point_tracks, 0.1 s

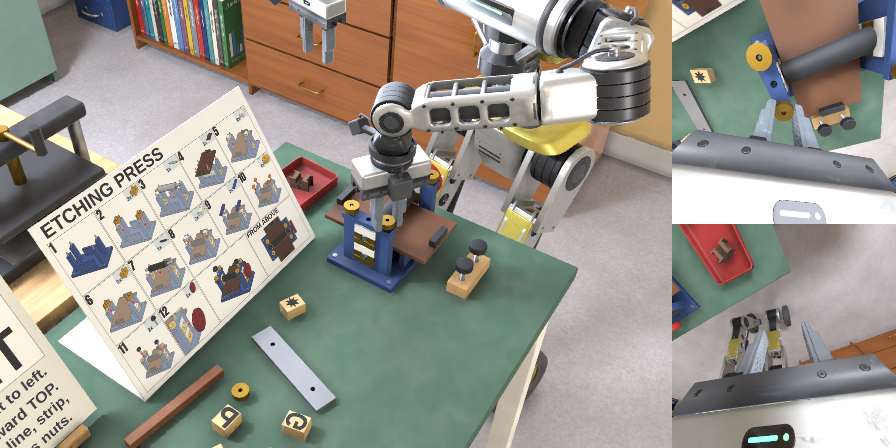R -35 -333 1419, 0 74 68, -66 -51 56, 48. L 81 -7 1171, -1 74 68, 94 -23 26, 24. Base. Camera 1761, 0 -73 -68
0: (315.7, -9.2, 1.337)
1: (328.5, 56.8, 1.400)
2: (305.7, 43.4, 1.438)
10: (390.6, 158.9, 1.090)
11: (398.8, 215.7, 1.177)
12: (373.5, 222.1, 1.166)
base: (0.000, 0.000, 0.000)

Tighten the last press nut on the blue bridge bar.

0: (315.7, -9.1, 1.338)
1: (328.4, 56.9, 1.400)
2: (305.6, 43.5, 1.438)
10: (390.7, 159.0, 1.090)
11: (392.5, 219.6, 1.170)
12: (379.9, 218.2, 1.172)
